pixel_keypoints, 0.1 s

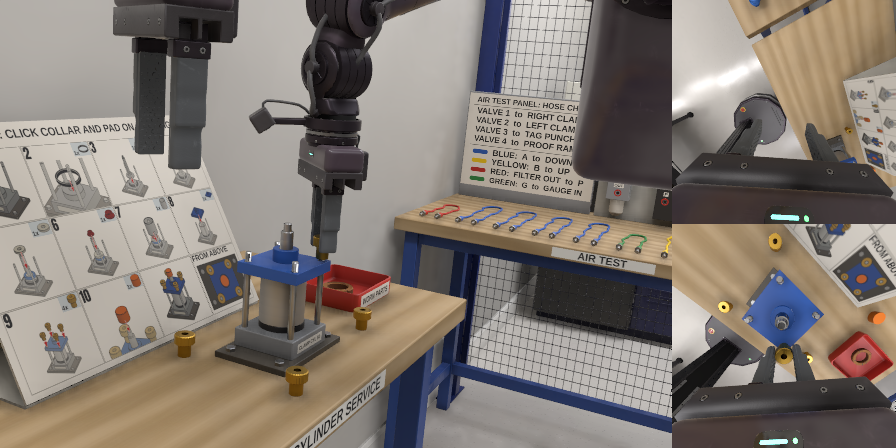R -15 19 909, -8 97 21, -33 -23 92, 24. L -121 -57 521, -8 97 21, -54 -22 81, 62. Base. Camera 358, 8 -97 -21

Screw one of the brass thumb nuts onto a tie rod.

R494380500487525512486519489 L335130499 B500500500
